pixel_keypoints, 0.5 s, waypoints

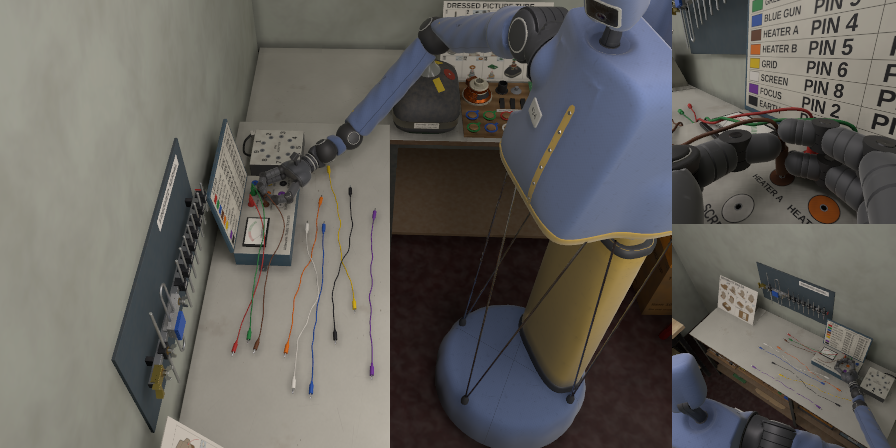R -225 -84 2156, -72 58 -37, -68 -51 52, 0, tips 0 -14 159, 15 4 160, -15 12 160. Base. Camera 2503, -2 -64 -77

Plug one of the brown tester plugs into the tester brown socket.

R456430504430465503425458505t500508495i500494497m500492496 B500500500
